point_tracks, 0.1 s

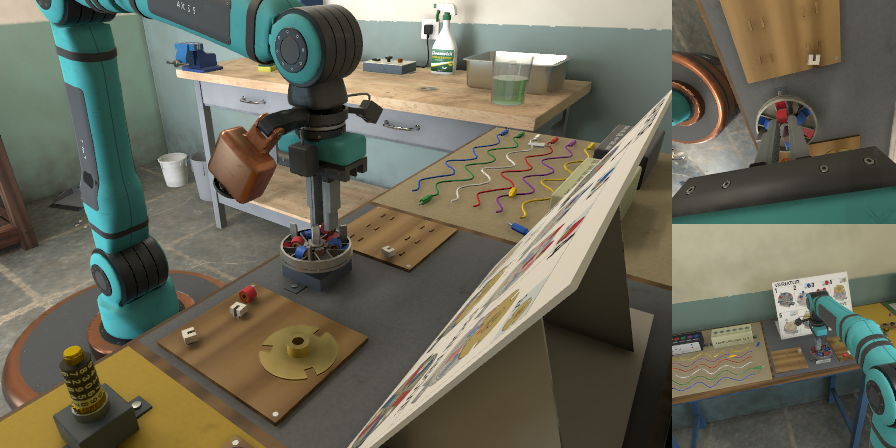R -16 -7 664, 3 89 46, 79 26 -56, 13. Camera 371, -3 -89 -45
0: (319.6, 131.8, 0.609)
1: (313.9, 214.6, 0.673)
2: (332.7, 220.8, 0.655)

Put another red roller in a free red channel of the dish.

0: (319.0, 136.7, 0.612)
1: (314.7, 219.0, 0.675)
2: (331.3, 224.5, 0.659)
